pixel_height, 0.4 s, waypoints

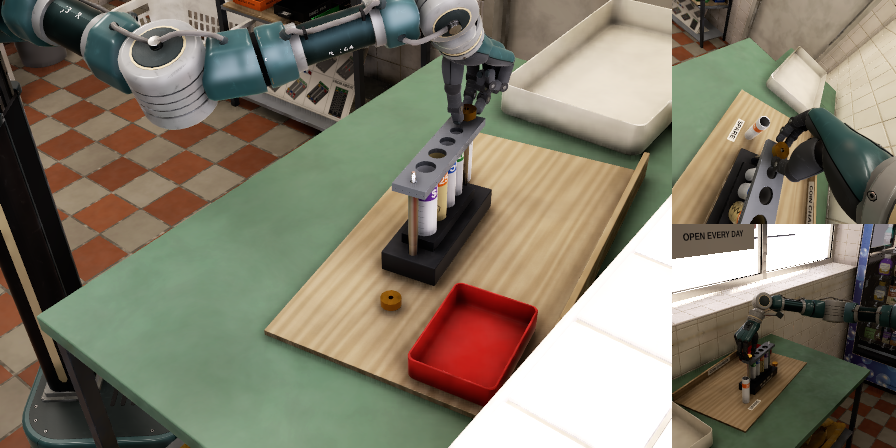R 148 570 978, -1 100 -1, 60 1 80, 22, tips 16 28 124, 23 65 125, 6 66 125, -9 41 58, -21 40 52. Base. Camera 748, -3 61 79, 100 5 0

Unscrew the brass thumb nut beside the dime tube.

R466108177500540499506t500497500i500503500m500503500r500500500l500500500 B500500500
